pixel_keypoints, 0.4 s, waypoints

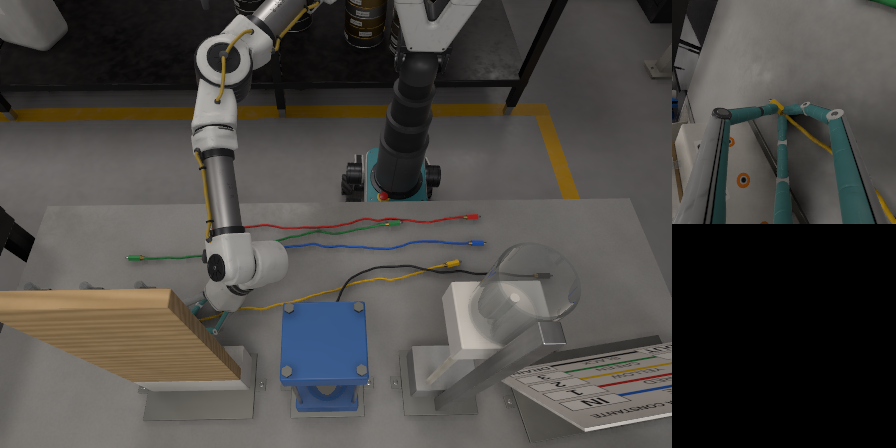R -326 216 965, -66 50 57, 72 19 67, 9, tips 0 -17 200, 8 1 198, -8 1 198. Base. Camera 1738, 0 -50 -87

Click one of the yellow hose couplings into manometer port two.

R375568455347628442356624442t500500500i487499496m514498495 B500500500
